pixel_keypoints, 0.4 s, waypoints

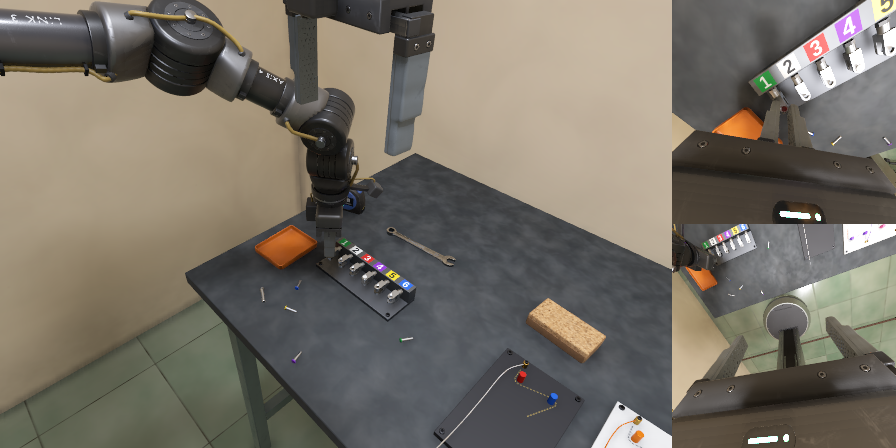R 10 -94 350, -1 79 62, 61 49 -62, 110. L -13 48 862, -2 79 62, -3 62 -79, 12. Camera 1420, 1 -79 -62

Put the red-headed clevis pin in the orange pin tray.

R516105502 L493462501493538507493530495
